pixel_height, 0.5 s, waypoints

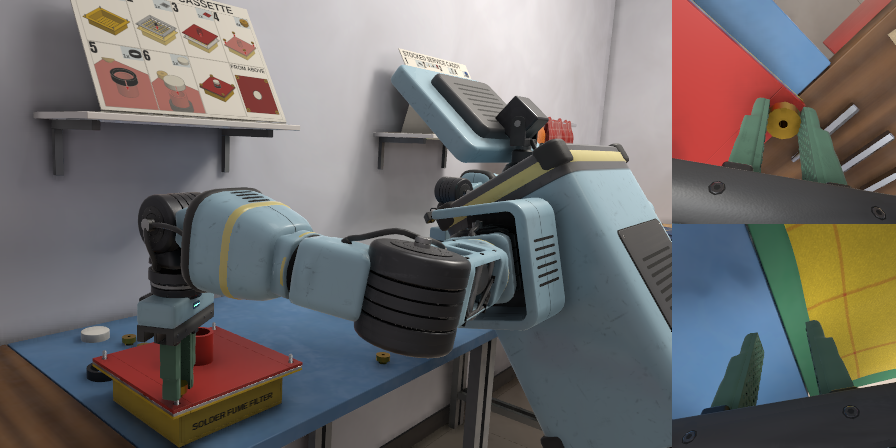R 294 320 1350, 1 100 0, 73 -1 68, 35. L -187 313 662, 0 100 0, -20 0 -98, 24. Base. Camera 410, 1 15 99, 100 -4 0

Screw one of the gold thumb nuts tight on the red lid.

R447273090 L177385095500500500494 B500500500
